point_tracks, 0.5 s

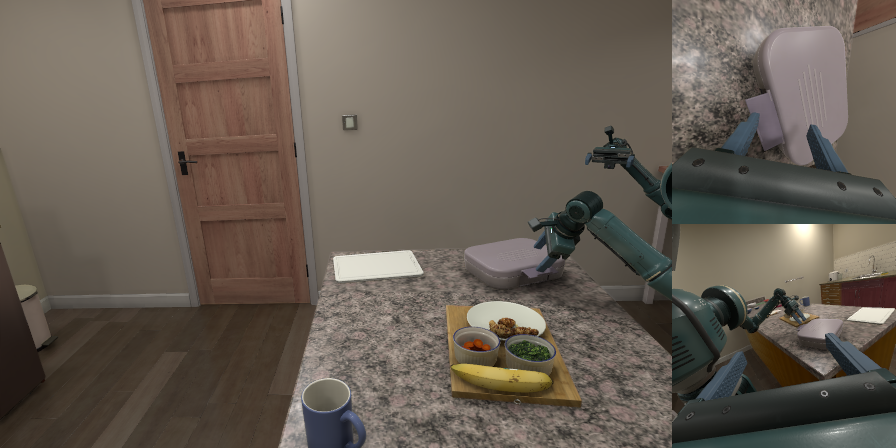R 922 -209 1486, -58 36 -73, -81 -15 57, 110. L 553 87 1184, -13 61 78, 20 -75 62, 67. Base. Camera 597, -7 -94 -32
0: (611.0, 152.8, 1.574)
1: (629.5, 162.7, 1.449)
2: (584.9, 160.2, 1.523)
10: (563.0, 228.7, 1.091)
11: (538.0, 242.8, 1.211)
12: (540.8, 268.5, 1.157)
base: (0.000, 0.000, 0.000)

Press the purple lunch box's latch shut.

0: (611.0, 152.8, 1.574)
1: (629.5, 162.7, 1.449)
2: (584.9, 160.2, 1.524)
10: (559.6, 225.7, 1.099)
11: (530.7, 240.7, 1.217)
12: (544.9, 266.7, 1.164)
